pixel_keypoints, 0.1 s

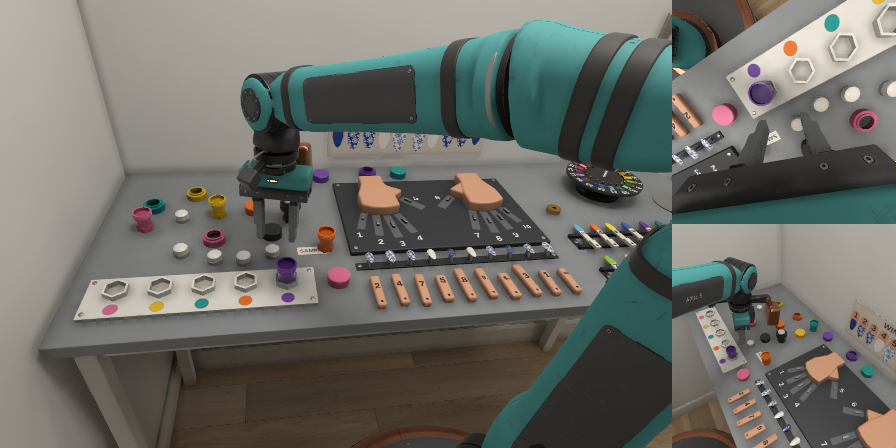R -103 14 733, -6 87 48, -99 -11 7, 45. Camera 527, 5 -81 -59

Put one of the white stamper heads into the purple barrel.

R433424536451516544419506552
